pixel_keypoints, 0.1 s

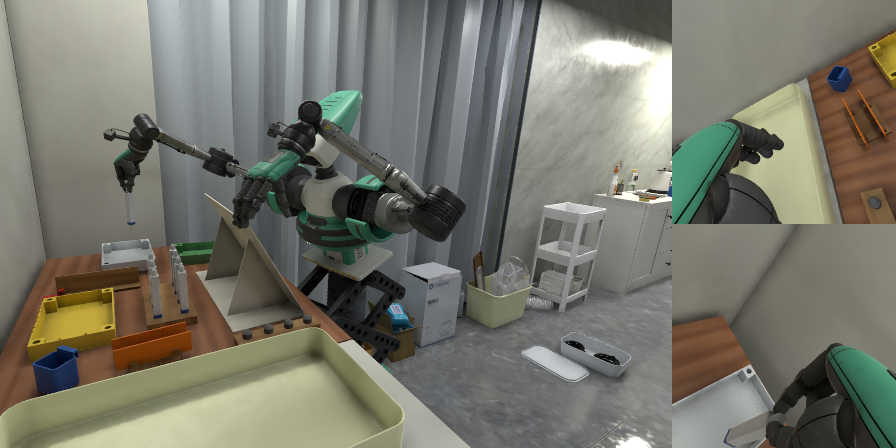R -675 -117 1184, -4 97 24, -86 -16 48, 0, tips 15 36 124, 16 57 125, 7 45 63, -10 43 56, -22 42 51. L -146 -16 740, -4 97 25, 70 -15 70, 96, tips 15 12 123, 21 -106 124, 4 -106 125, -13 -107 122, -28 -104 102. Base. Camera 479, 4 -97 -25

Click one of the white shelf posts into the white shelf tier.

R282396529288451526284449532t502513496i502487495m500499500r500500500l500500500 L427397500 B500500500
